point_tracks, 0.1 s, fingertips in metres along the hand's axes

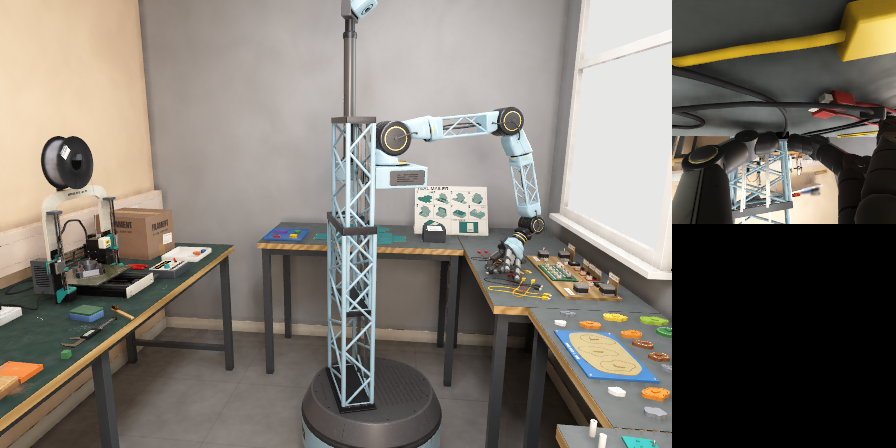R 668 203 1966, -67 73 -15, 30 7 -95, 10, tips 0 -19 158, 30 121 160, 0 14 160, -30 117 163. Base. Camera 635, 0 -98 -21
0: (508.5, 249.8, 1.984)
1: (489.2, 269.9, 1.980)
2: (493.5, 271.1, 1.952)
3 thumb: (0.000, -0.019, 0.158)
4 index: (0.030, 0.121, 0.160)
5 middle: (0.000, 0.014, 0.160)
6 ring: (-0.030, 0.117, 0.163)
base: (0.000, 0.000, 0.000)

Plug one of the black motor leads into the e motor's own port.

0: (508.7, 246.7, 1.981)
1: (490.0, 267.0, 1.973)
2: (492.9, 267.8, 1.954)
3 thumb: (0.000, -0.013, 0.155)
4 index: (0.030, 0.115, 0.164)
5 middle: (0.000, 0.005, 0.155)
6 ring: (-0.030, 0.119, 0.162)
